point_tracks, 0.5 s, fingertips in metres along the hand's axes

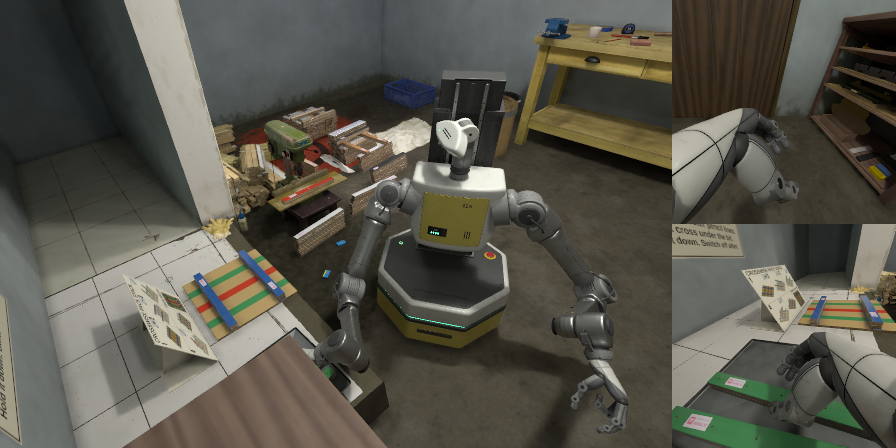R -153 494 1134, -41 90 11, -71 -40 58, 40, tips 14 23 134, 26 79 136, 7 79 135, -11 43 72. L 650 497 941, -57 82 9, -58 -47 66, 50, tips 13 -17 134, 25 -84 135, 7 -84 136, -11 -44 71. Base. Camera 1159, -5 -79 -61
0: (301.1, 348.8, 1.120)
1: (291.8, 388.6, 1.116)
2: (279.6, 376.2, 1.151)
3 thumb: (0.014, 0.023, 0.134)
4 index: (0.026, 0.079, 0.136)
5 middle: (0.007, 0.079, 0.135)
6 ring: (-0.011, 0.043, 0.072)
10: (617.1, 379.6, 0.930)
11: (573.7, 405.0, 0.964)
12: (601.9, 427.4, 0.918)
13 thumb: (0.013, -0.017, 0.134)
14 index: (0.025, -0.084, 0.135)
15 middle: (0.007, -0.084, 0.136)
16 ring: (-0.011, -0.044, 0.071)
base: (0.000, 0.000, 0.000)

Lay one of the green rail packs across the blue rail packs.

0: (295.5, 351.7, 1.119)
1: (286.8, 390.4, 1.124)
2: (275.4, 377.1, 1.160)
10: (617.2, 379.6, 0.930)
11: (573.6, 404.9, 0.964)
12: (602.0, 427.5, 0.918)
13 thumb: (0.013, -0.018, 0.134)
15 middle: (0.007, -0.084, 0.135)
base: (0.000, 0.000, 0.001)
